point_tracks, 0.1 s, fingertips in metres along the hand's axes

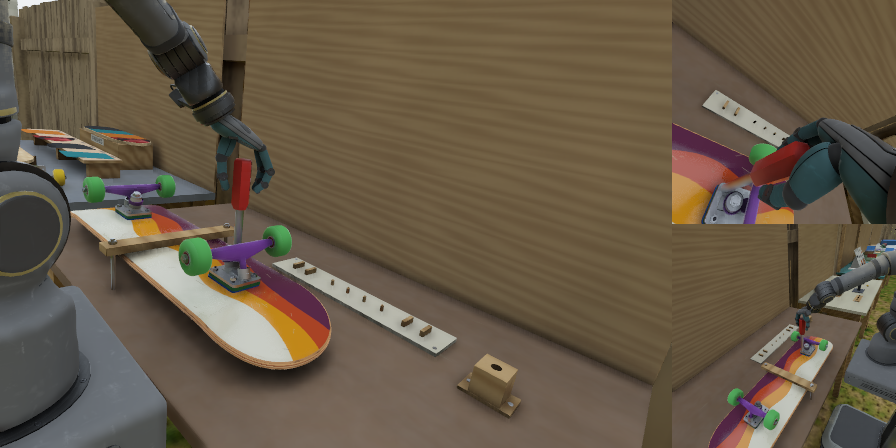R -158 -66 659, -14 95 26, 88 0 47, 38, tips 12 14 104, 18 65 105, 3 65 105. Base. Camera 377, 14 -95 -28
0: (246.2, 109.8, 0.628)
1: (222.7, 182.8, 0.646)
2: (257.4, 184.4, 0.673)
3 thumb: (0.012, 0.014, 0.104)
4 index: (0.018, 0.065, 0.105)
5 middle: (0.003, 0.065, 0.105)
base: (0.000, 0.000, 0.000)

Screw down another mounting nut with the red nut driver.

0: (246.6, 109.3, 0.627)
1: (228.3, 184.6, 0.636)
2: (253.9, 181.8, 0.685)
3 thumb: (0.013, 0.013, 0.104)
5 middle: (0.003, 0.064, 0.105)
